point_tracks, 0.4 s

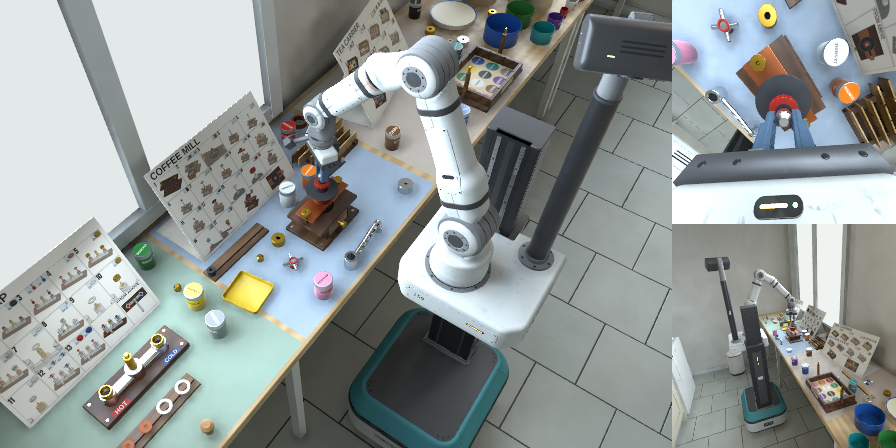R -38 -136 1648, -1 62 78, -41 -72 57, 21. Base. Camera 1410, 0 -62 -78
0: (320.5, 141.0, 1.554)
1: (324.0, 178.1, 1.636)
2: (318.1, 168.1, 1.659)
base: (0.000, 0.000, 0.000)

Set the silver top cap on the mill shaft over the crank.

0: (320.5, 141.1, 1.554)
1: (325.1, 180.0, 1.632)
2: (317.0, 166.4, 1.664)
